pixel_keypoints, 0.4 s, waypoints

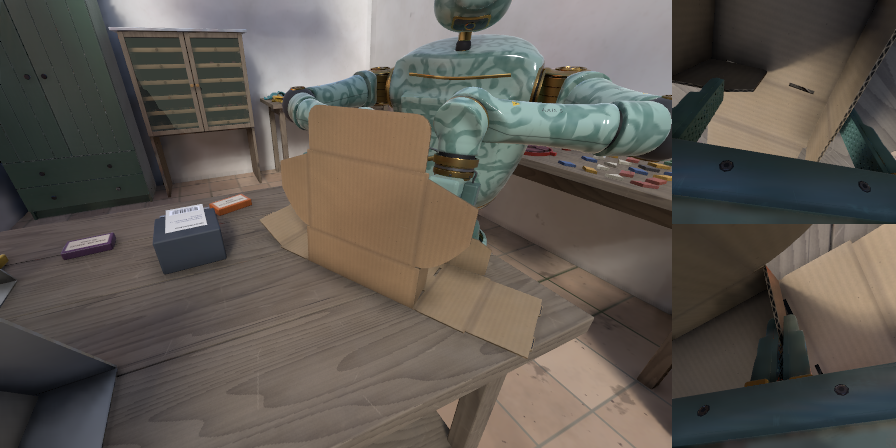R -17 15 625, -31 92 22, -61 -38 70, 2. L 182 31 541, -9 93 35, 55 -24 80, 103. Base. Camera 365, -1 -88 -48

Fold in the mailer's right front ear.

R518432471501523464490506502 L611440503608518513587556513 B500500500
